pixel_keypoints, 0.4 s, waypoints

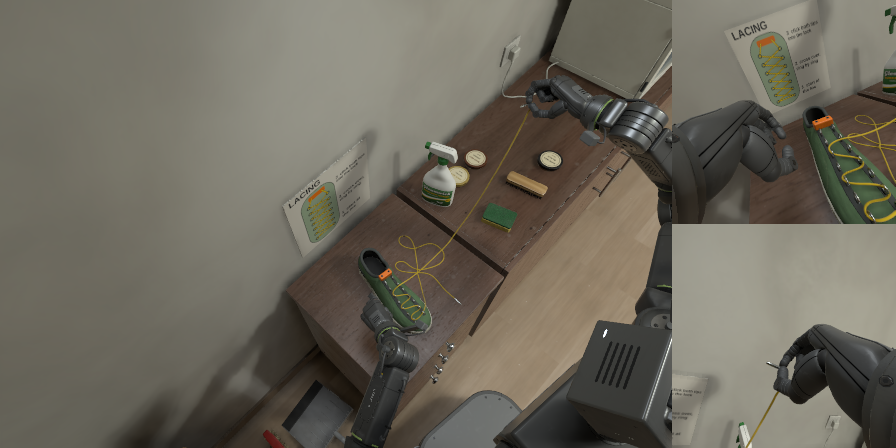R 388 -244 897, -58 6 82, -29 -95 -13, 0, tips 14 33 90, 16 44 92, 5 37 54, -8 35 49, -18 34 44. L 121 217 1179, 21 1 98, 68 72 -16, 5, tips 15 -27 91, 15 -52 92, 6 -36 62, -8 -33 56, -18 -33 50. Base. Camera 1295, -10 -50 -86

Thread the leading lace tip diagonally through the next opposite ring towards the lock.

R712347615666387605663375609t501505497i501496498m500500500r500500500l500500500 L539633500548627500540613501t500500500m500500499r500500500l501501501 B500500500
